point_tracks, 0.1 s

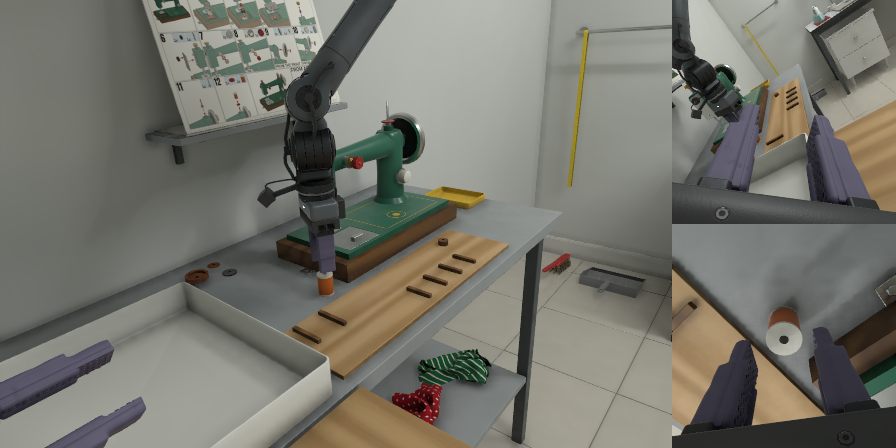R -24 65 873, 8 93 36, -30 -32 90, 44. L -165 118 344, 68 -31 67, 58 78 -22, 38. Base. Camera 449, -7 -93 -36
0: (316.2, 196.3, 0.830)
1: (327.1, 265.1, 0.844)
2: (317.5, 251.5, 0.902)
10: (-105.4, 502.0, 0.264)
11: (127.6, 420.4, 0.338)
12: (89.9, 352.0, 0.351)
base: (0.000, 0.000, 0.000)

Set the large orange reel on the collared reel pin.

0: (316.4, 200.3, 0.831)
1: (327.4, 268.7, 0.847)
2: (317.8, 254.7, 0.904)
10: (-105.9, 502.9, 0.264)
11: (127.5, 421.1, 0.338)
12: (89.7, 352.6, 0.350)
